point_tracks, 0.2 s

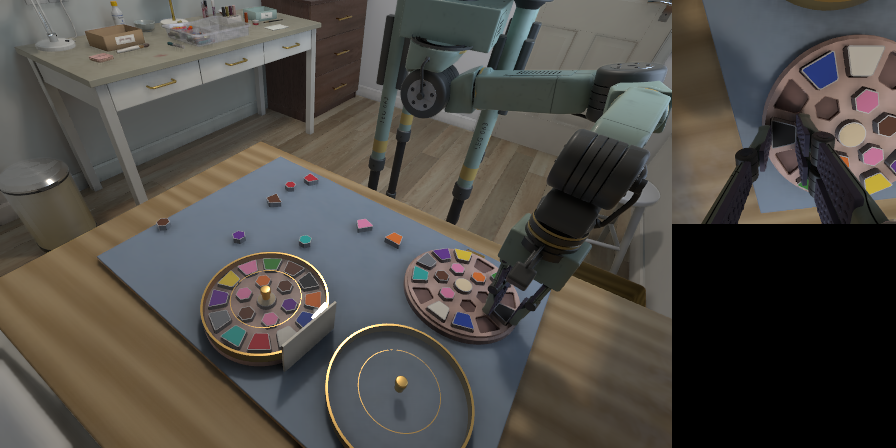R 261 126 536, -6 75 66, -70 -51 51, 24. Base. Camera 1257, 7 -75 -66
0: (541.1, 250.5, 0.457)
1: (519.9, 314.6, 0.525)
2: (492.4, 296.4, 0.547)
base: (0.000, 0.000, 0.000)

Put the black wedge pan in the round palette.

0: (540.8, 251.0, 0.458)
1: (524.5, 318.3, 0.522)
2: (487.8, 293.9, 0.552)
